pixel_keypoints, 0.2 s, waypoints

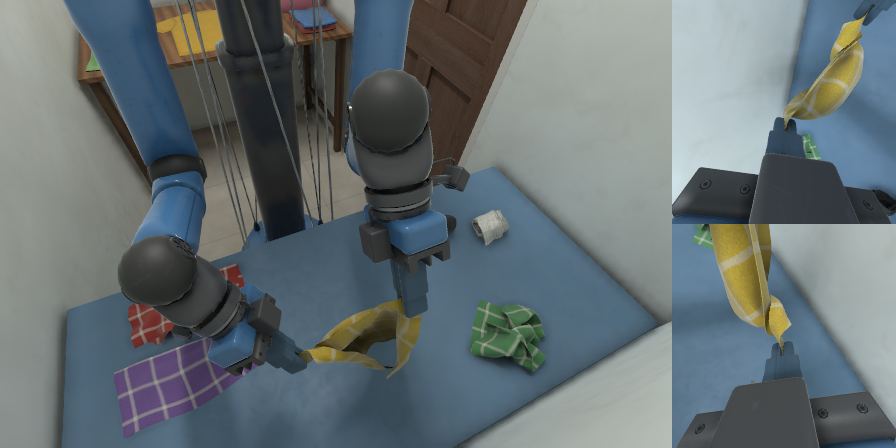R -58 193 464, 60 64 48, 1 60 -80, 2. L 93 95 399, 19 91 38, -35 -30 89, 2. Base. Camera 1444, 2 -61 -79

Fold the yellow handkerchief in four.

R396644541464690524462708534 L559476488567608482575619491 B500500500
